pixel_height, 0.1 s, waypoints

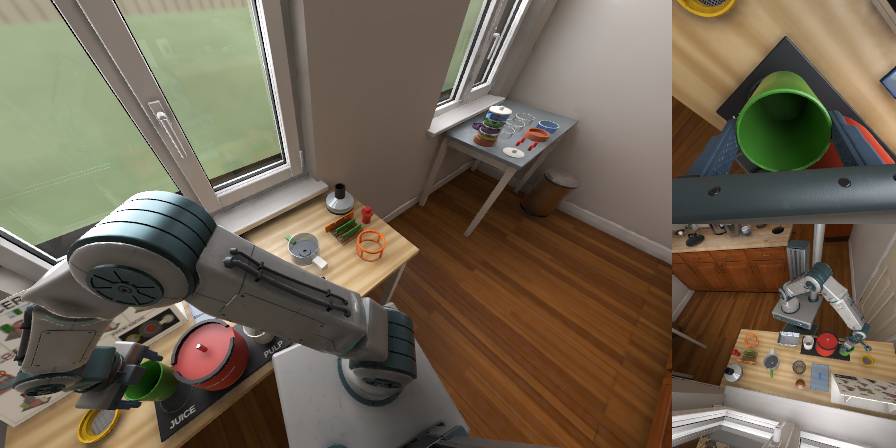R -451 642 73, -1 100 1, 5 -1 100, 79. Base. Camera 774, 0 75 66, 100 0 0

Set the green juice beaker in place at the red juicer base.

R151388121499499500494 B500500500
